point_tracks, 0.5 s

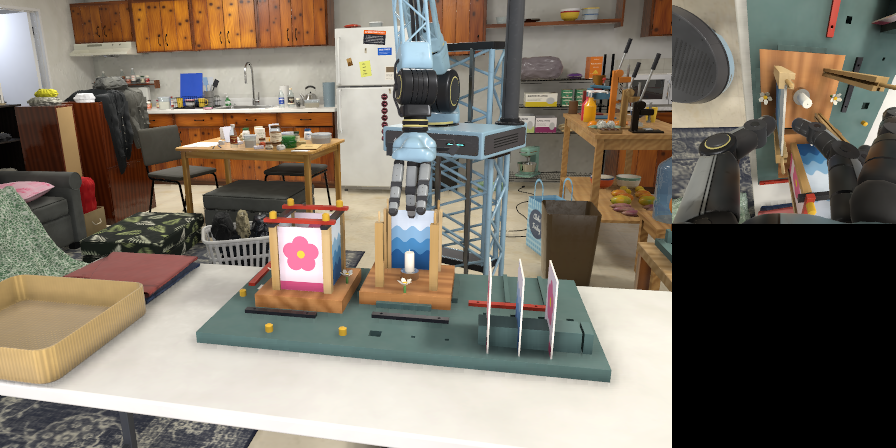R 182 -40 1333, -1 99 16, -24 15 -96, 21, tips 0 -23 176, 30 124 157, 0 21 178, -30 118 163. Base. Camera 542, -3 -96 -27
0: (413.3, 155.1, 1.314)
1: (412.7, 205.1, 1.352)
2: (410.9, 207.2, 1.313)
3: (0.000, -0.023, 0.176)
4: (0.030, 0.124, 0.157)
5: (0.000, 0.021, 0.178)
6: (-0.030, 0.118, 0.163)
base: (0.000, 0.000, 0.000)

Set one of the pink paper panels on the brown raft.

0: (426.6, 140.9, 1.261)
1: (425.2, 193.2, 1.301)
2: (427.4, 195.2, 1.260)
6: (-0.030, 0.125, 0.157)
